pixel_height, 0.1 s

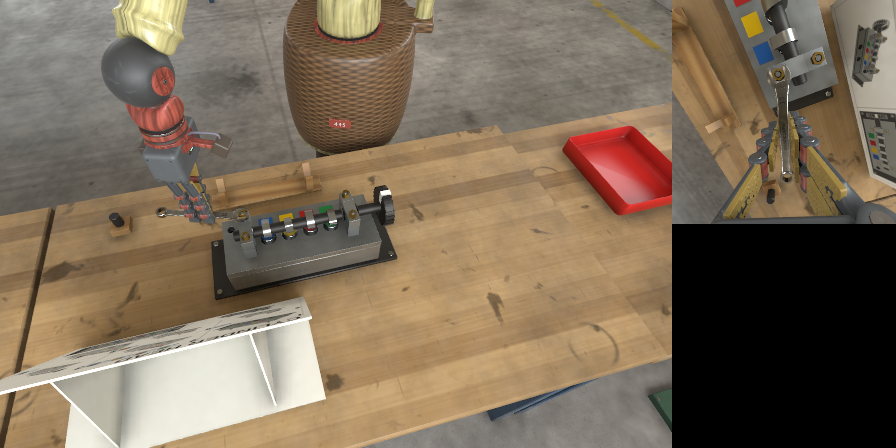R -250 558 431, -1 100 0, -7 0 -100, 13. Base. Camera 705, -1 82 58, 100 1 0

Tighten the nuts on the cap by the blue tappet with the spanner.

R202207148501504500487 B500500500
